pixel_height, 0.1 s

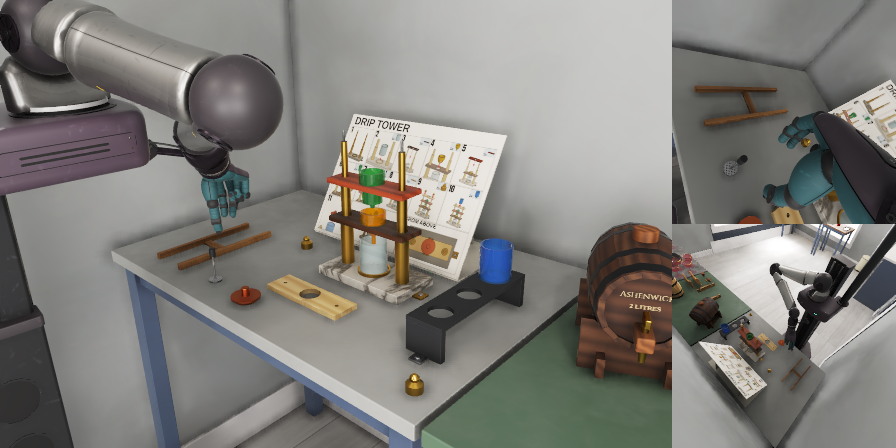R -235 387 1072, 1 100 7, 9 -7 99, 58, tips 15 10 125, 23 84 126, 6 84 126, -10 40 66, -22 39 59. Base. Camera 526, -1 36 93, 100 4 0

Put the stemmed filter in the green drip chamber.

R208225121500491500499t500500500i500500500m500501500r500500500l501500499
